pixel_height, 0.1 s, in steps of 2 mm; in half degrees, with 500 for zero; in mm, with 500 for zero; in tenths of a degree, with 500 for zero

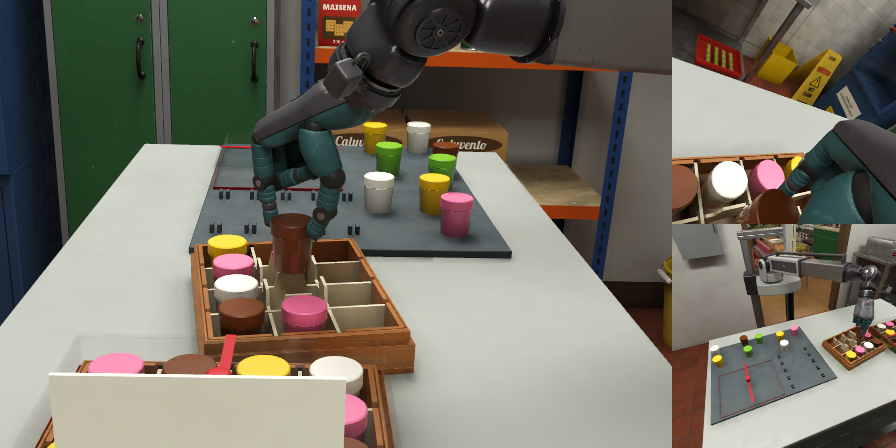R -32 247 720, 0 100 0, -83 0 56, 14, tips 15 23 122, 15 71 123, 7 32 70, -8 28 65, -17 31 56. Base. Camera 1240, 1 33 94, 100 -3 0

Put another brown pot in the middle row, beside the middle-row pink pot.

R292222494500500500487t502521494i503478495m500500500r500500500l500500501 B500500500
